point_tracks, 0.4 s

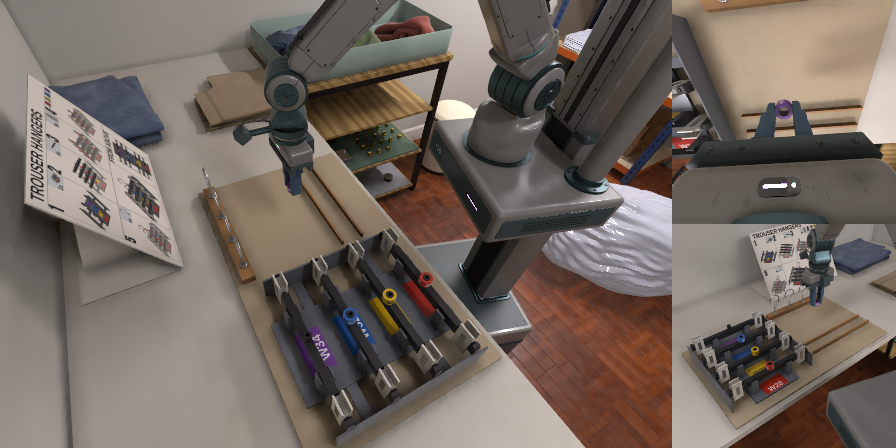R -92 -83 769, -4 67 75, -47 -67 57, 23. Base. Camera 647, 4 -66 -75
0: (288.5, 135.8, 0.679)
1: (295.8, 189.9, 0.757)
2: (287.6, 177.6, 0.781)
base: (0.000, 0.000, 0.000)

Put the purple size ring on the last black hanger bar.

0: (292.5, 179.7, 0.594)
1: (297.8, 231.4, 0.678)
2: (293.4, 224.0, 0.690)
